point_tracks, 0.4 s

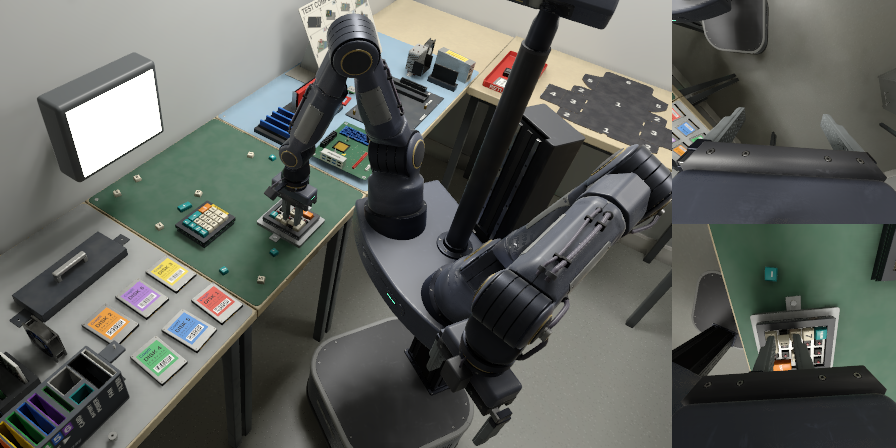R -116 -16 1399, -12 69 71, -84 -45 30, 24. L 174 250 763, -11 69 71, 42 68 -60, 110. Base. Camera 1054, 11 -69 -71
0: (293.7, 182.7, 1.313)
1: (297.7, 220.6, 1.392)
2: (284.0, 213.0, 1.406)
10: (482.3, 354.3, 0.677)
11: (482.9, 439.3, 0.724)
12: (432.3, 359.5, 0.801)
base: (0.000, 0.000, 0.000)

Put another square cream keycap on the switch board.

0: (297.6, 177.8, 1.322)
1: (297.9, 213.9, 1.403)
2: (291.6, 210.5, 1.410)
10: (482.5, 354.2, 0.677)
11: (483.2, 439.3, 0.724)
12: (432.5, 359.4, 0.801)
